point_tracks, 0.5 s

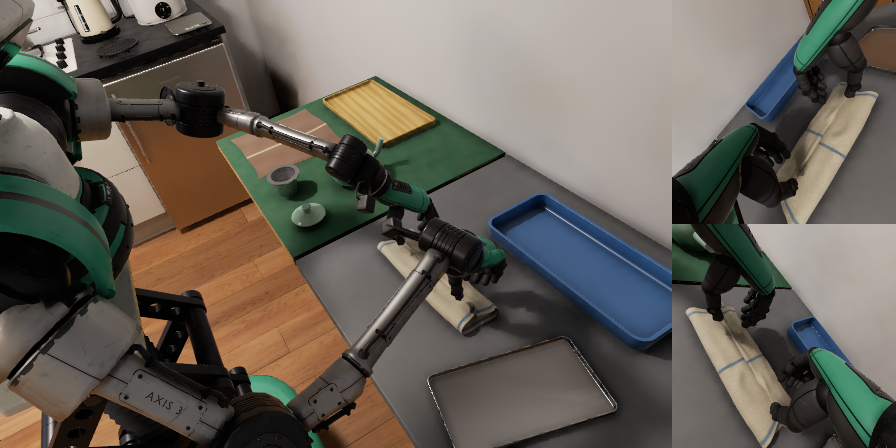R 222 104 785, 14 74 66, 57 -60 56, 30, tips 15 24 124, 21 69 125, 4 70 125, -13 70 121, -27 72 110. L 150 27 888, 14 75 65, -99 16 4, 29, tips 15 -25 124, 21 -69 126, 4 -69 125, -13 -70 122, -28 -71 109. Base. Camera 692, -17 -73 -66
0: (467.3, 232.9, 0.707)
1: (457.5, 293.4, 0.771)
2: (469.4, 273.8, 0.800)
3: (0.015, 0.024, 0.124)
4: (0.021, 0.069, 0.125)
5: (0.004, 0.070, 0.125)
6: (-0.013, 0.070, 0.121)
7: (-0.027, 0.072, 0.110)
10: (409.2, 187.7, 0.811)
11: (399.0, 238.6, 0.889)
12: (424.0, 234.7, 0.888)
13: (0.015, -0.025, 0.124)
14: (0.021, -0.069, 0.126)
15: (0.004, -0.069, 0.125)
16: (-0.013, -0.070, 0.122)
17: (-0.028, -0.071, 0.109)
base: (0.000, 0.000, 0.000)

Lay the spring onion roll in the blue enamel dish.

0: (490.0, 224.1, 0.713)
1: (462.7, 289.8, 0.762)
2: (480.6, 273.2, 0.801)
3: (0.015, 0.017, 0.124)
4: (0.021, 0.076, 0.126)
5: (0.004, 0.077, 0.125)
6: (-0.013, 0.077, 0.121)
7: (-0.027, 0.079, 0.110)
10: (424.4, 176.4, 0.827)
11: (399.4, 231.2, 0.888)
12: (428.0, 229.1, 0.901)
13: (0.015, -0.018, 0.124)
14: (0.021, -0.075, 0.126)
15: (0.004, -0.076, 0.125)
16: (-0.013, -0.076, 0.122)
17: (-0.028, -0.078, 0.109)
